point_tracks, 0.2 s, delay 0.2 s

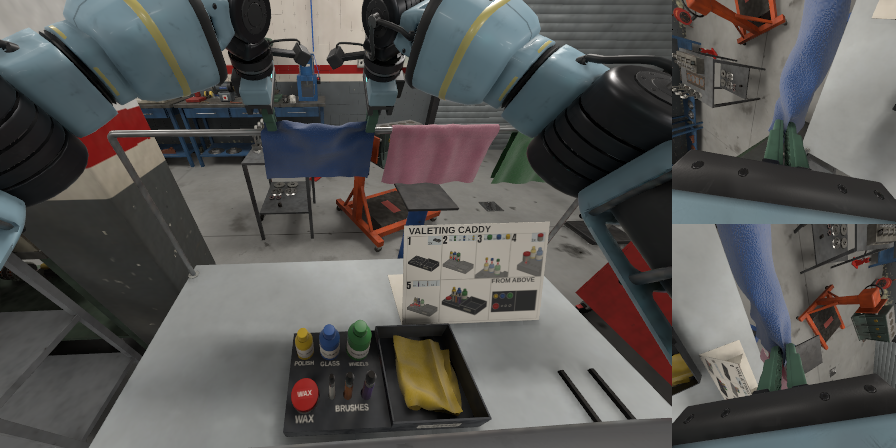R 79 -230 516, -2 38 92, -4 -92 38, 8. L -145 -227 505, -3 37 93, 5 93 -37, 5. Base. Camera 1454, 0 -79 -62
0: (380.2, 70.6, 0.405)
1: (370.0, 127.8, 0.511)
2: (368.8, 118.6, 0.522)
10: (254.4, 68.3, 0.393)
11: (270.2, 126.5, 0.500)
12: (270.8, 118.2, 0.509)
base: (0.000, 0.000, 0.000)

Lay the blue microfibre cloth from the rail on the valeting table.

0: (380.8, 68.6, 0.403)
1: (370.3, 125.7, 0.509)
2: (369.2, 117.9, 0.518)
10: (254.6, 67.1, 0.392)
11: (269.9, 125.3, 0.499)
12: (270.5, 118.4, 0.507)
